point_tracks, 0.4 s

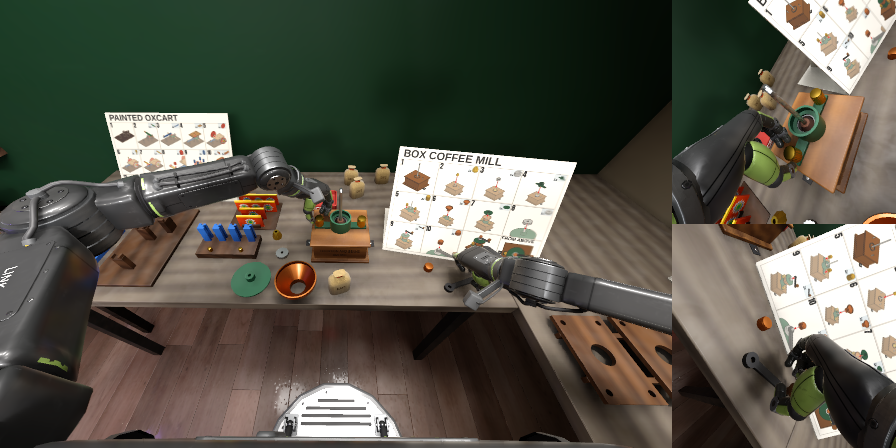R 351 141 594, 31 57 76, -33 -69 65, 16, tips 18 25 107, 17 68 108, 6 44 74, -10 40 66, -21 39 60. L -49 -24 620, 0 68 73, -62 57 -54, 30, tips 15 -25 124, 24 -70 125, 7 -70 125, -10 -40 66, -22 -39 59. Base. Head 0 47. Camera 558, 0 -69 -73
0: (474.9, 255.0, 0.503)
1: (472.1, 281.8, 0.582)
2: (462.5, 270.5, 0.605)
3: (0.018, 0.025, 0.107)
4: (0.017, 0.068, 0.108)
5: (0.006, 0.044, 0.074)
6: (-0.010, 0.040, 0.066)
7: (-0.021, 0.039, 0.060)
10: (314.6, 178.4, 0.533)
11: (311.2, 219.4, 0.607)
12: (323.2, 209.5, 0.634)
13: (0.015, -0.025, 0.124)
14: (0.024, -0.070, 0.125)
15: (0.007, -0.070, 0.125)
16: (-0.010, -0.040, 0.066)
17: (-0.022, -0.039, 0.059)
base: (0.000, 0.000, 0.000)
head: (0.004, 0.813)

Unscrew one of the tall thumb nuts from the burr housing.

0: (474.9, 255.0, 0.503)
1: (472.2, 281.9, 0.582)
2: (462.5, 270.5, 0.606)
3: (0.017, 0.026, 0.107)
10: (315.4, 181.9, 0.541)
11: (314.4, 219.6, 0.622)
12: (321.2, 214.3, 0.636)
13: (0.015, -0.036, 0.124)
14: (0.024, -0.058, 0.125)
15: (0.007, -0.058, 0.125)
17: (-0.021, -0.040, 0.059)
